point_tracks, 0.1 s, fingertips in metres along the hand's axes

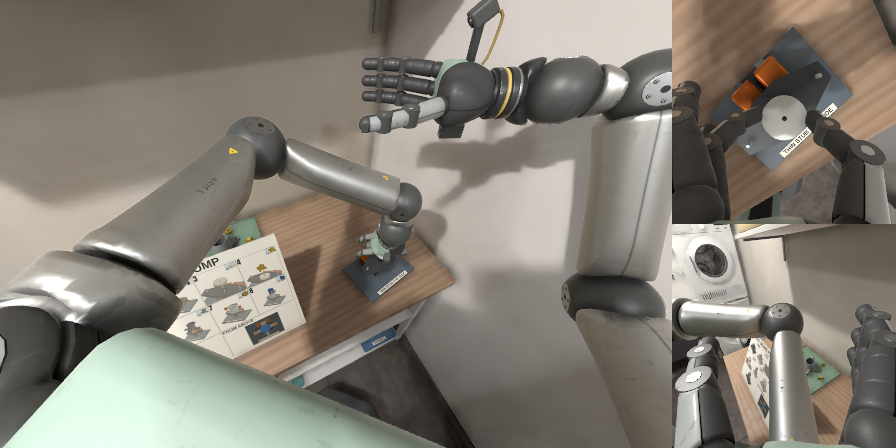R 50 -173 329, -99 -2 11, 9 -74 66, 126, tips 0 -75 145, 23 74 147, 0 74 147, -23 74 147. L 148 86 745, 8 33 94, 98 14 -13, 39, tips 0 29 145, 23 -82 144, 0 -27 147, -23 -77 145. Base. Camera 740, 0 -65 -76
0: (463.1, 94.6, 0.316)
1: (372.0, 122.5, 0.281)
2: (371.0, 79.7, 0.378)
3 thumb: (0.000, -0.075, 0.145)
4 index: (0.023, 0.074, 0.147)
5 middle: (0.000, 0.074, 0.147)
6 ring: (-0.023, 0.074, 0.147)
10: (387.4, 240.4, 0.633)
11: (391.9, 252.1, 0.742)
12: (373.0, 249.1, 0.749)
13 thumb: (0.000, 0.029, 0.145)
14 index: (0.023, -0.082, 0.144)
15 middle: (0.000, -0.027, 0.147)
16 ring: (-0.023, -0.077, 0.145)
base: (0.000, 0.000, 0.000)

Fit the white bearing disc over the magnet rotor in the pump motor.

0: (463.3, 94.5, 0.316)
1: (372.1, 122.5, 0.281)
2: (371.1, 79.6, 0.378)
10: (387.1, 240.9, 0.635)
11: (389.2, 252.1, 0.745)
12: (375.2, 249.9, 0.751)
13 thumb: (0.000, 0.022, 0.143)
15 middle: (0.000, -0.016, 0.144)
16 ring: (-0.023, -0.078, 0.145)
